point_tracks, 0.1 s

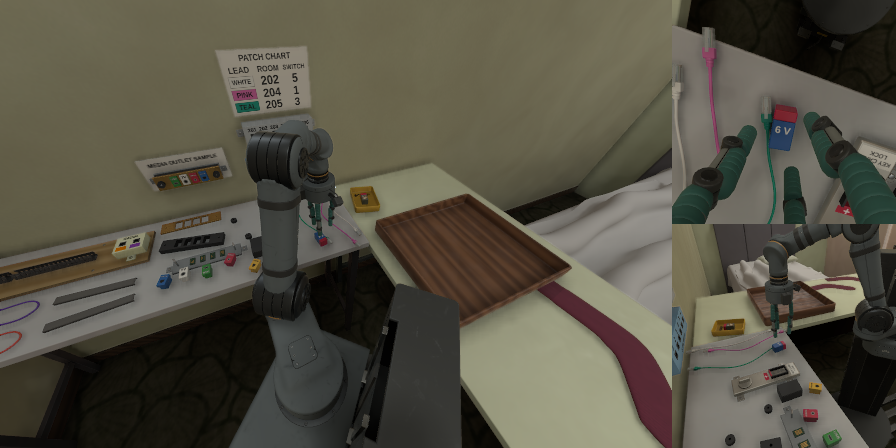R -53 5 806, 0 72 69, -10 69 -72, 54. Base. Head -69 44. Camera 1558, 0 -72 -69
0: (318.6, 197.7, 0.723)
1: (321.8, 217.4, 0.833)
2: (318.9, 231.7, 0.780)
base: (0.000, 0.000, 0.000)
head: (-1.205, 0.761)

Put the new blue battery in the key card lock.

0: (318.5, 197.7, 0.723)
1: (317.4, 217.9, 0.832)
2: (323.3, 231.4, 0.781)
